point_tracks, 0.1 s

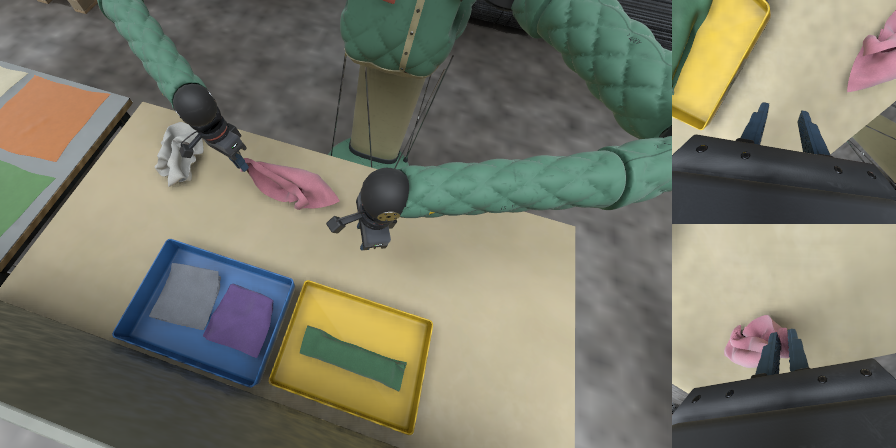R -265 -165 856, 22 47 86, -77 -45 44, 13. L 64 27 706, -10 37 92, -11 -93 36, 42. Base. Camera 847, 4 -39 -92
0: (216.6, 133.2, 0.753)
1: (244.0, 166.2, 0.848)
2: (236.6, 161.9, 0.863)
10: (374.1, 214.2, 0.595)
11: (360.8, 222.4, 0.717)
12: (364.8, 247.6, 0.695)
base: (0.000, 0.000, 0.000)

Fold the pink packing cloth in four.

0: (208.0, 134.3, 0.770)
1: (235.5, 166.2, 0.866)
2: (229.8, 162.8, 0.879)
10: (369.1, 215.0, 0.600)
11: (357.0, 223.4, 0.722)
12: (361.3, 248.4, 0.699)
